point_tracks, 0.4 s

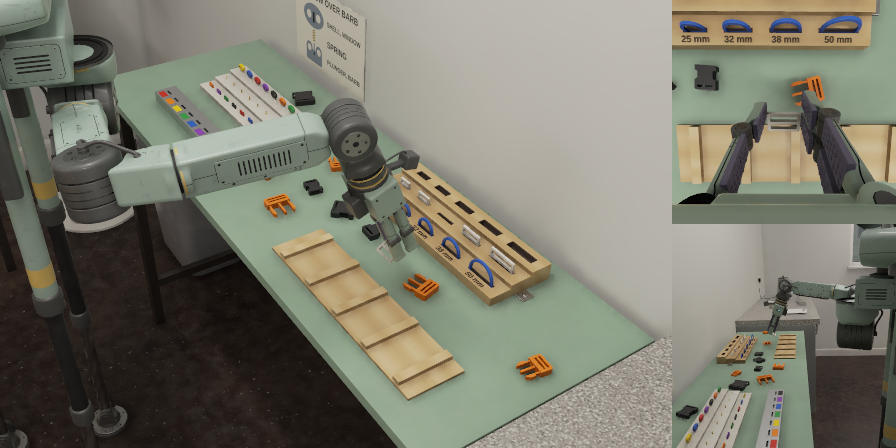R 94 23 1311, 31 63 71, 53 51 -68, 38. Base. Camera 901, 0 -80 -60
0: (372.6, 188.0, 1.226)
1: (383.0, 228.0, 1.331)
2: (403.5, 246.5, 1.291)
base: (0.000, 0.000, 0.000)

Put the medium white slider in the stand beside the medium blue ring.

0: (379.9, 184.1, 1.286)
1: (412.3, 201.8, 1.389)
2: (429.8, 216.4, 1.355)
